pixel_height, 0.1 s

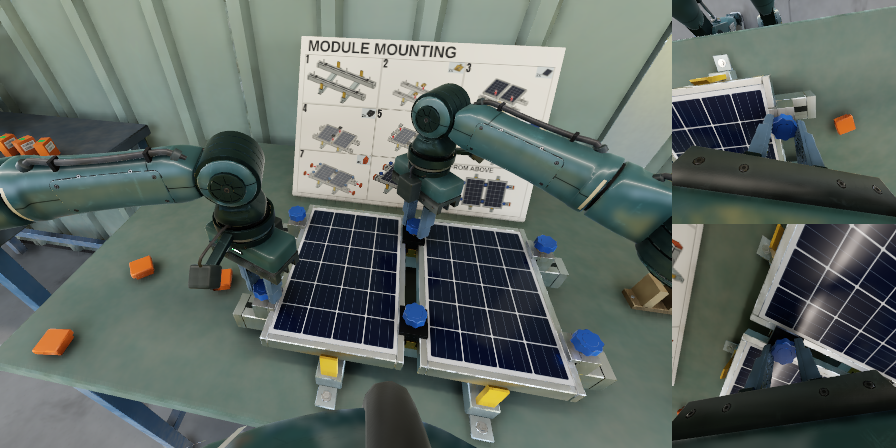R 145 383 410, 1 100 -1, 50 -2 -87, 30. L -107 384 273, 0 100 0, -86 0 51, 30. Base. Head 8 43. Camera 509, 0 68 73, 100 0 0

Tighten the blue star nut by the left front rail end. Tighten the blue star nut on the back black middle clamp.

R413224126502559500470 L264288124500554500470 B500500500
